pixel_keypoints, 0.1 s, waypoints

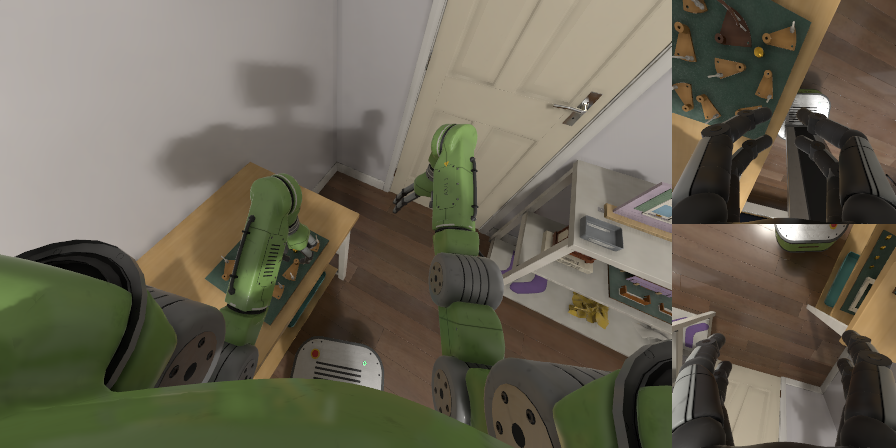R 266 -49 727, 0 53 85, -99 -14 9, 126, tips 18 -74 147, 18 74 147, -18 74 147, -18 -74 147. L -111 83 642, 0 53 85, 99 14 -9, 27, tips 18 21 147, 18 -22 147, -18 -22 147, -18 21 147. Base. Camera 798, 0 -53 -85

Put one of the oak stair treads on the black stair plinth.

R595437500605480500559471500 L457498523471528529458528521t500500500i500500500m500500500r500500500 B500500500
